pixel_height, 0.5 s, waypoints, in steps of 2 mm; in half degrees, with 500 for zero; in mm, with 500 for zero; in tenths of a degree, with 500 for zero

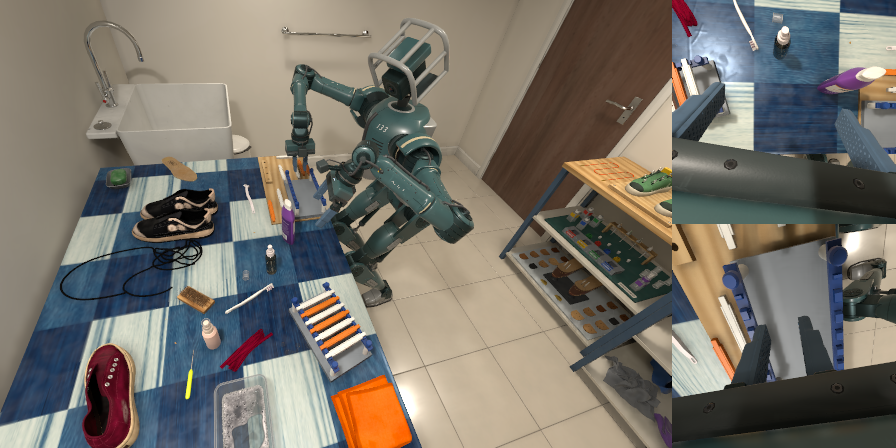R -77 725 1074, 1 100 -1, 95 -1 31, 29. L 10 579 661, -50 86 -6, -10 1 99, 110. Base. Camera 1594, 7 69 72, 100 -10 0

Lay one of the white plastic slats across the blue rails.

R283162409500498500500 L318208508 B500500500
